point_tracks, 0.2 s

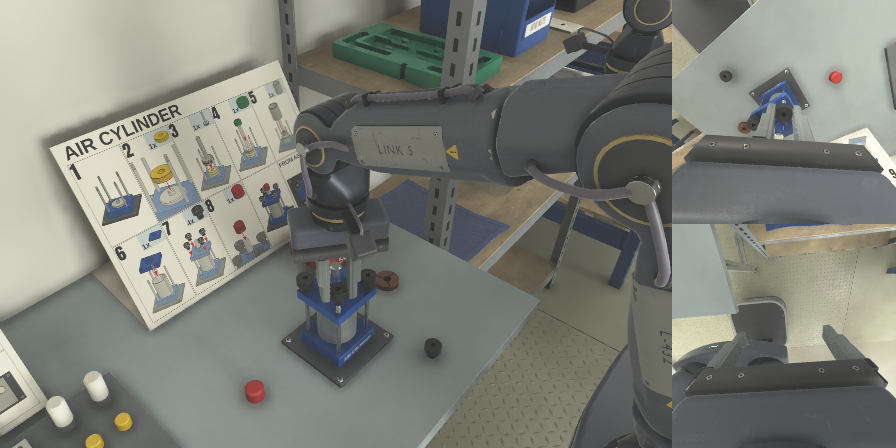R 415 -117 850, 1 78 62, 67 -47 58, 110. L 3 82 694, 1 78 63, -98 12 -14, 23. Base. Camera 650, -1 -78 -62
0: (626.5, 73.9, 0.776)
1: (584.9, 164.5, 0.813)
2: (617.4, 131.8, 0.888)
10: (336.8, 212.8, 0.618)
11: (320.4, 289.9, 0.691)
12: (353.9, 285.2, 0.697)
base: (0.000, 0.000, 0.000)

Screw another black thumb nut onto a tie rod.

0: (626.3, 73.9, 0.776)
1: (584.7, 164.6, 0.813)
2: (617.2, 131.8, 0.888)
10: (336.7, 219.5, 0.624)
11: (329.5, 294.0, 0.698)
12: (344.9, 291.8, 0.701)
